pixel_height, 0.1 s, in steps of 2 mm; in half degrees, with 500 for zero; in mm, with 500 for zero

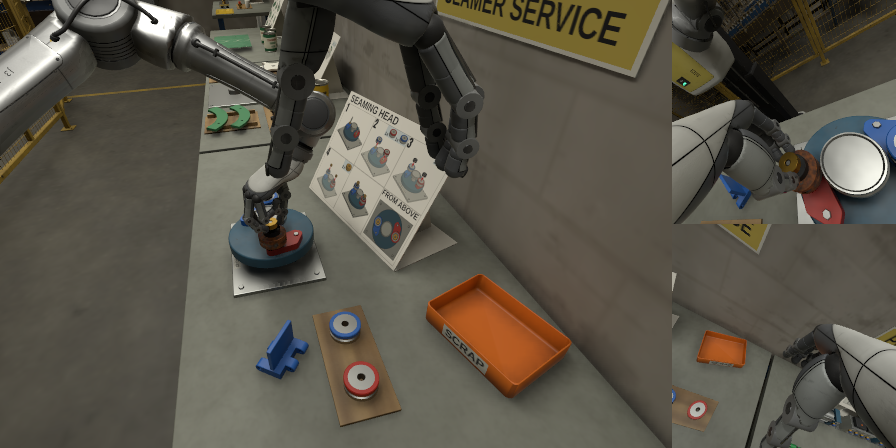R 15 125 255, 0 100 0, 100 0 8, 104, tips 9 -10 133, 25 112 135, 7 113 135, -11 113 131. L -144 454 617, 0 100 0, 83 0 56, 22, tips 15 -31 135, 26 -69 136, 7 -68 135, -11 -43 68. Camera 1457, -1 60 80, 100 2 0

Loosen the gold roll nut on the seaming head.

R359149666500500500500 L269220501500445500485t502480494i498512496m499506497r500500497
